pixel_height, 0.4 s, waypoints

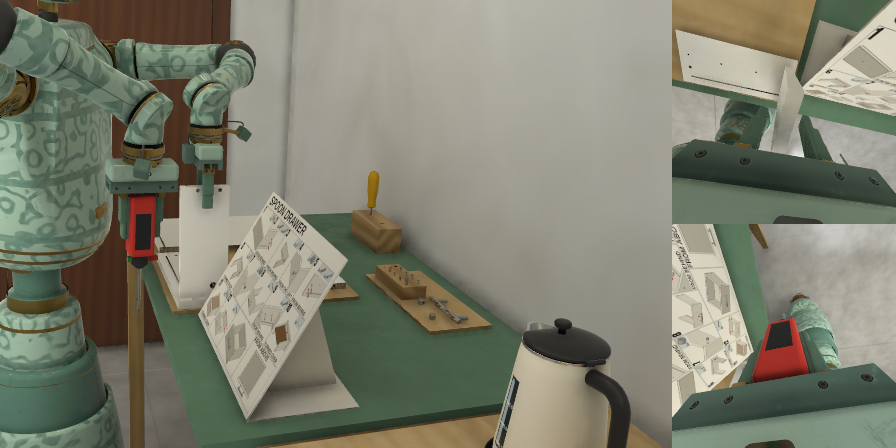R -307 393 1225, -5 100 5, -89 -2 -45, 42. L -243 404 1494, 0 100 0, 36 0 -93, 44. Base. Camera 644, 2 28 96, 100 -7 0

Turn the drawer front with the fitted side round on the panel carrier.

R139228251500500500490 L204206224501500500500 B500500500
